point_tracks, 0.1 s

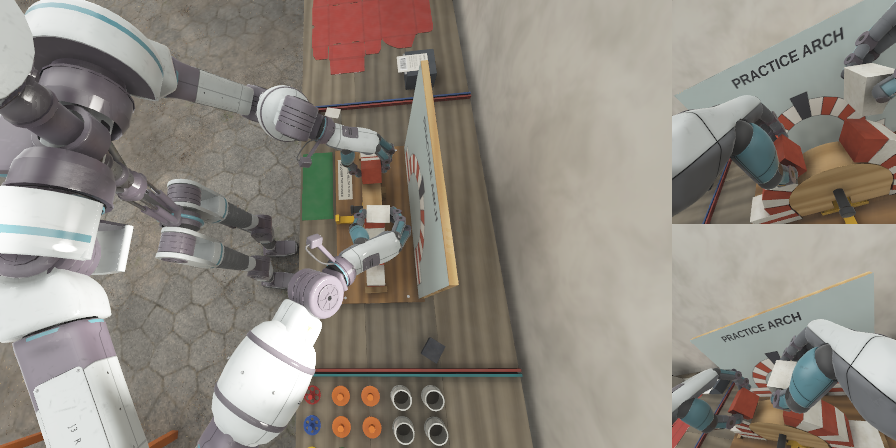R 102 -21 721, 13 -62 77, 99 3 -14, 49, tips 21 22 153, 29 90 155, 6 91 155. L 96 -153 838, 34 42 84, -94 21 28, 50, tips 22 -22 153, 29 -91 154, 5 -94 155. Base. Camera 1024, -11 -30 -95
0: (376.9, 249.2, 0.629)
1: (363.5, 214.0, 0.726)
2: (392.6, 214.8, 0.717)
3: (0.021, 0.022, 0.153)
4: (0.029, 0.090, 0.155)
5: (0.006, 0.091, 0.155)
10: (357.7, 139.4, 0.737)
11: (357.7, 170.9, 0.847)
12: (382.5, 164.2, 0.828)
13: (0.022, -0.022, 0.153)
14: (0.029, -0.091, 0.154)
15: (0.005, -0.094, 0.155)
base: (0.000, 0.000, 0.000)

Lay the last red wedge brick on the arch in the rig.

0: (375.9, 231.9, 0.667)
1: (363.7, 201.1, 0.763)
2: (385.5, 200.5, 0.757)
3: (0.023, 0.041, 0.149)
4: (0.029, 0.079, 0.153)
5: (0.006, 0.083, 0.153)
10: (357.6, 140.9, 0.745)
11: (360.2, 171.3, 0.853)
12: (379.7, 166.1, 0.837)
13: (0.023, -0.041, 0.150)
14: (0.029, -0.079, 0.152)
15: (0.006, -0.087, 0.153)
